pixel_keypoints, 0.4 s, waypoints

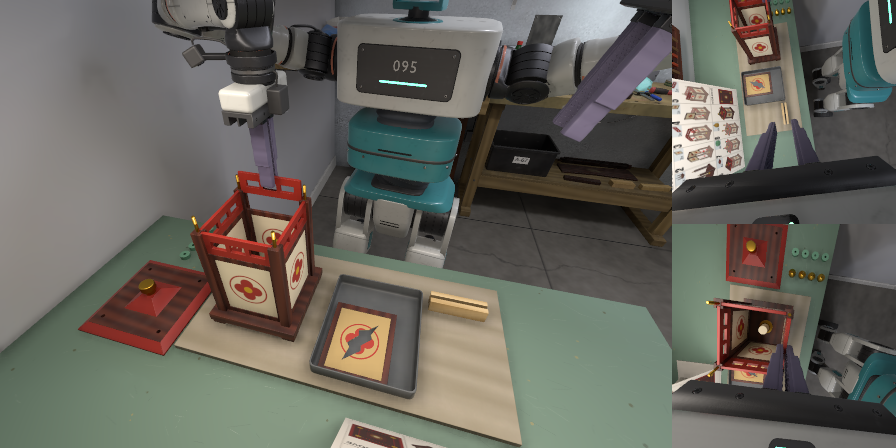R -120 -82 559, -1 78 62, 27 -60 76, 5. L 296 -127 390, -31 69 65, 26 -60 76, 28. Base. Camera 552, 1 -78 -62

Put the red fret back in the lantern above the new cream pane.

R424343518432445520436437512 L829187500 B500500500
